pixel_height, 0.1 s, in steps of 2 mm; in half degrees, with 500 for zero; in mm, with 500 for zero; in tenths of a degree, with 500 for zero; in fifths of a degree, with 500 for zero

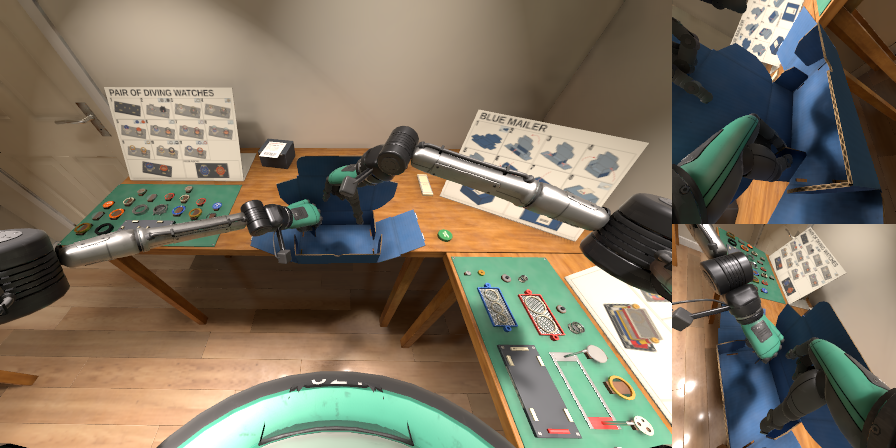R 13 390 396, -1 100 1, -73 -2 68, 70, tips 15 -12 123, 16 102 125, 6 44 74, -10 40 66, -21 39 59. L -76 526 447, 0 91 42, -89 18 -41, 0, tips 15 -44 123, 16 -55 125, 6 -45 63, -10 -43 56, -22 -42 51. Base. Head 0 48. Camera 1449, 0 75 66, 100 0 0

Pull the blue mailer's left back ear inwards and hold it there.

R327194541499528501501t500500500i500504498m500500500r500500500l500500500 L310229457498500501500t503476488i506528485m500500500r500500500l500500500 B500500500
